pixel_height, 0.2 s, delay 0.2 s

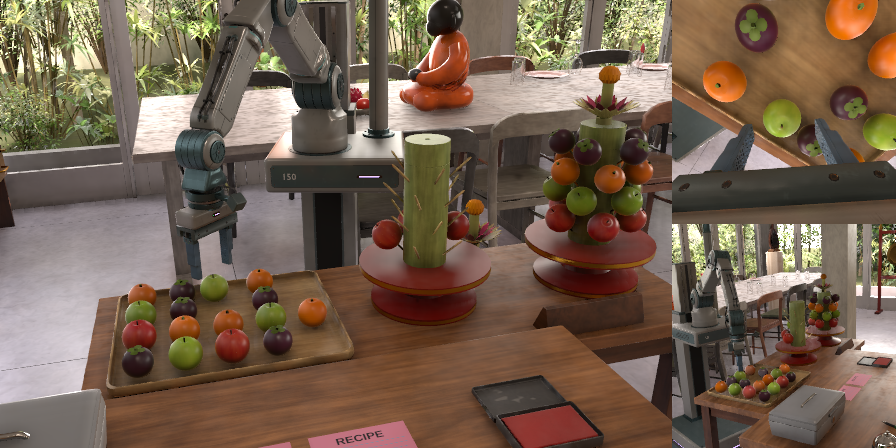R -247 509 1101, 0 100 0, -57 -1 -82, 69. Base. Camera 590, -1 37 93, 100 2 0

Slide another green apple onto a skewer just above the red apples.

R213285036500500500500 B500500500
